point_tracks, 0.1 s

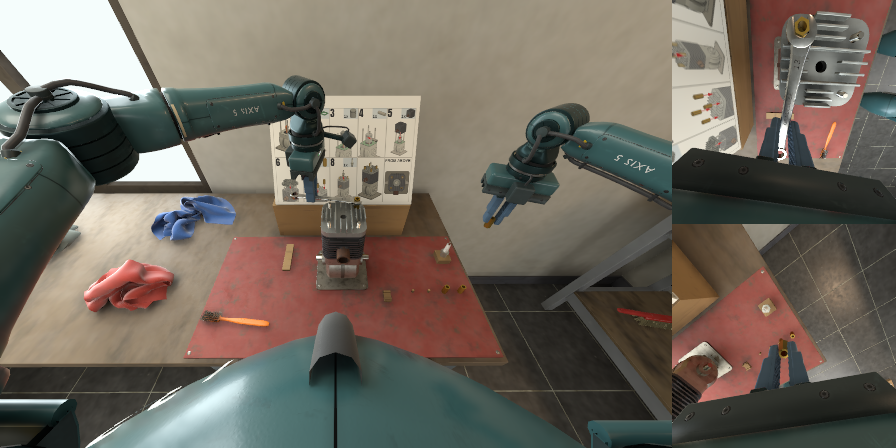R 362 -15 517, 1 69 72, 94 25 -25, 12. L -58 -71 538, 0 73 69, -18 68 -71, 13. Base. Head 0 46. Camera 592, 0 -70 -71
0: (522.9, 171.7, 0.431)
1: (484.3, 214.7, 0.521)
2: (499.6, 218.0, 0.514)
10: (306.5, 145.3, 0.456)
11: (309.1, 197.5, 0.527)
12: (312.6, 189.6, 0.550)
base: (0.000, 0.000, 0.000)
head: (-0.001, 0.801)

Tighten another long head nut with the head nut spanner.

0: (521.5, 171.8, 0.435)
1: (486.3, 215.1, 0.524)
2: (495.8, 217.2, 0.519)
10: (306.7, 145.5, 0.459)
11: (310.0, 195.8, 0.535)
12: (312.0, 190.9, 0.549)
